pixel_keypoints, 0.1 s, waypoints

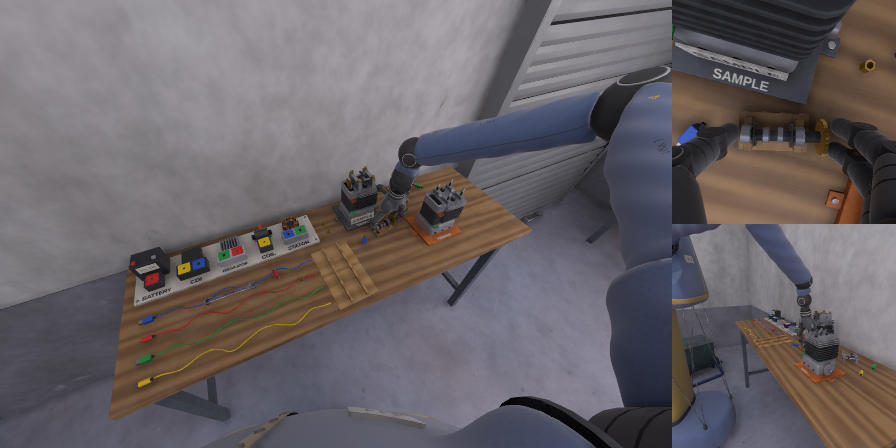R 202 -10 1037, -7 55 84, 81 -45 36, 101, tips 0 -62 177, 15 62 178, -15 62 178. Base. Head -4 47. Camera 800, 0 -67 -74

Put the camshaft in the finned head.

R555468500537504503557486497t500506500i500488500m500488500 B500500500 E501500
